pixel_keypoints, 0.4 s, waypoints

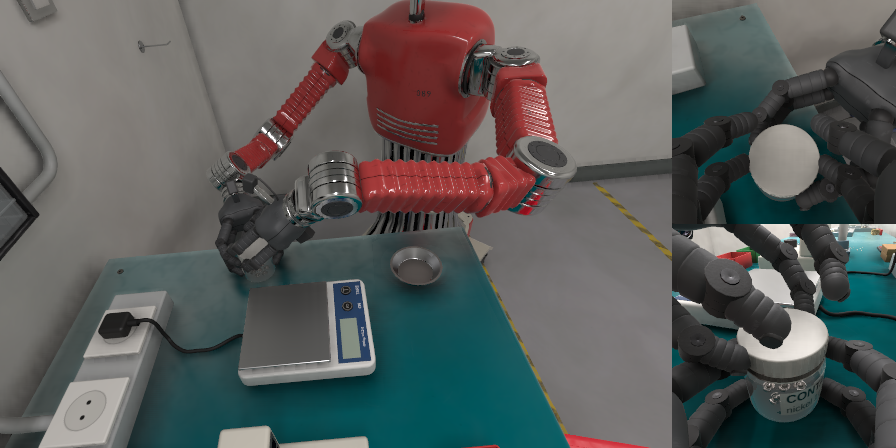R -152 68 681, 38 78 -51, -93 30 -23, 50, tips 19 -34 146, 18 33 146, -18 34 146, -18 -34 147. L -156 34 646, -65 37 66, 33 -65 69, 38, tips 18 27 146, 18 -27 146, -18 -32 146, -18 34 148. Camera 525, -7 -74 -67

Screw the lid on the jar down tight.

R405481499436545499408559502t500525492i503468490m503465489r503536486 L448488499424502514400548489t500515500i500487500m500524494r500472489
